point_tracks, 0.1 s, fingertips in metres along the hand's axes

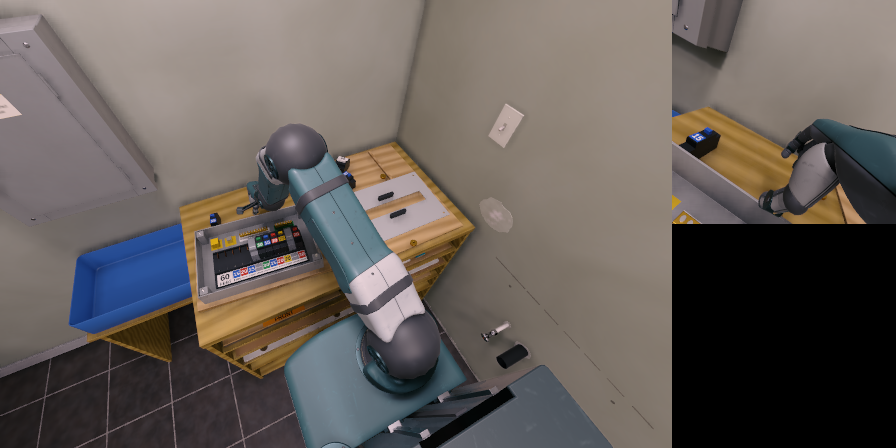R -302 -74 975, -32 47 82, -33 -87 36, 36, tips 15 11 125, 15 82 125, 6 44 74. Base. Head -24 54. Camera 870, 0 -59 -81
0: (254.3, 183.0, 0.876)
1: (253.4, 209.1, 0.964)
2: (250.0, 196.0, 0.985)
3 thumb: (0.015, 0.011, 0.125)
4 index: (0.015, 0.082, 0.125)
5 middle: (0.006, 0.044, 0.074)
base: (0.000, 0.000, 0.000)
head: (-0.426, 0.941)

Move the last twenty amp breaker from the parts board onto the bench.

0: (267.8, 174.4, 0.899)
1: (270.1, 200.6, 0.992)
2: (266.0, 188.2, 1.013)
4 index: (0.015, 0.083, 0.125)
head: (-0.425, 0.940)
